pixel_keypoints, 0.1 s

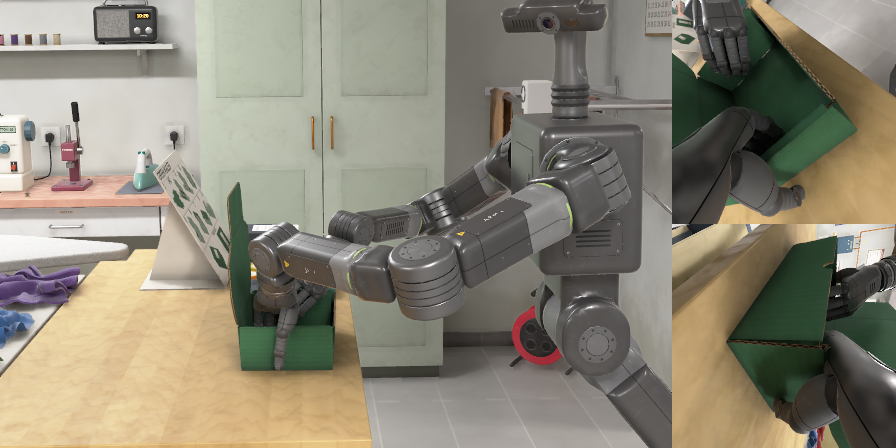R -95 180 2038, -68 72 15, -4 16 -99, 13, tips 9 32 123, 21 59 123, 4 60 123, -13 61 122, -28 63 109. L -93 227 1818, -10 99 8, -4 8 -100, 45, tips 15 -16 125, 21 -76 125, 4 -77 125, -12 -77 122, -27 -79 110. Base. Camera 581, -1 -98 -19

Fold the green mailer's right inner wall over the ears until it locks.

R493583500450644499449651502t501502499i500501500m500502501r500502500l500501500 L451600501443710499446698502t500499500i499489501m500500500r500500500l500500500 B500500500
